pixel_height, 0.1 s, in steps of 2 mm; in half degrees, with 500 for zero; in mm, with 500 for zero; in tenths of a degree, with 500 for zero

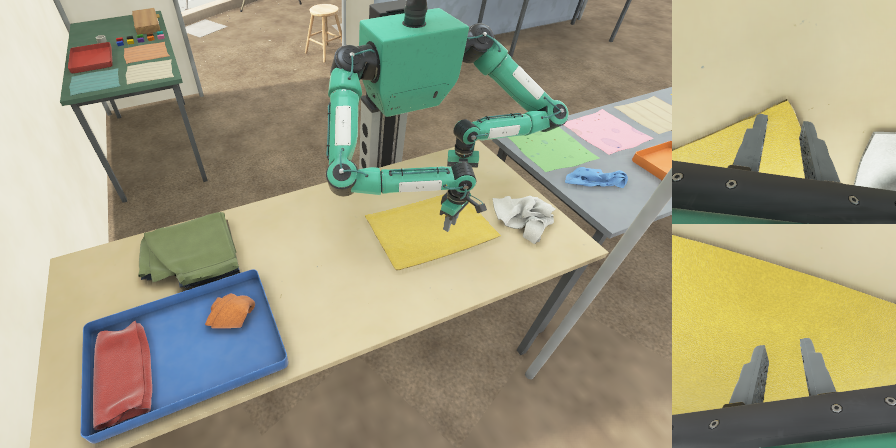R 373 1016 982, -1 100 0, -67 -1 -74, 32. L 466 1030 1239, 7 99 -8, 97 -9 -21, 32. Base. Camera 1870, -1 72 70, 100 2 0

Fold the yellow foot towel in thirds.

R462225428500516499500 L459179420502485502500
